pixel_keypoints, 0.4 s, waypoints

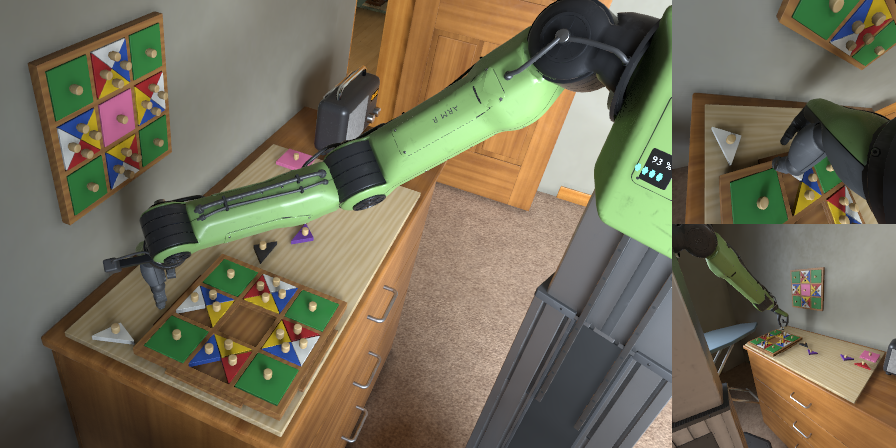R -301 117 981, -6 82 57, -44 -54 72, 12, tips 15 27 125, 15 66 126, 6 43 74, -10 40 66. Base. Camera 802, 11 -78 -61

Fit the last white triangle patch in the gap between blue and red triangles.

R284533470299623481289611470t500500500i500500500m500500500r500500500 B500500500
